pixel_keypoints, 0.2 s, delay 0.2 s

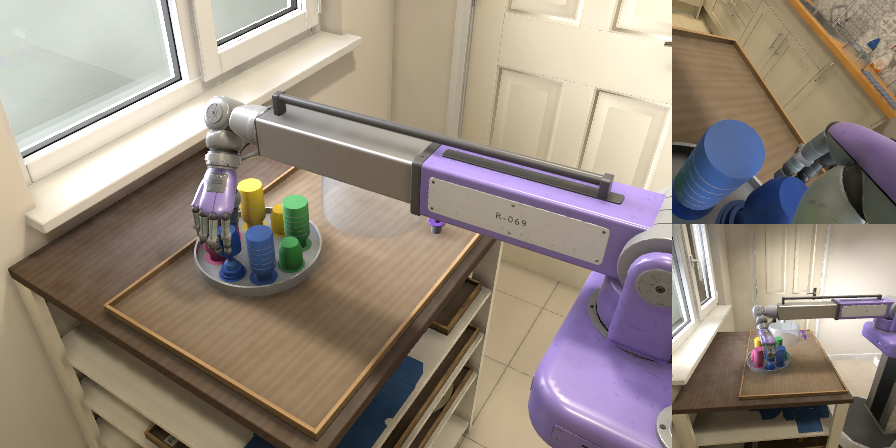R -205 28 1205, 1 80 60, -16 59 -79, 43, tips 15 17 122, 21 74 123, 4 75 123, -13 69 120, -28 71 108. Base. Camera 856, -3 -79 -61

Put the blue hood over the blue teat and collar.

R388469521399532517391559522t500503500i500499500m500499500r500500500l500500500 B500500500
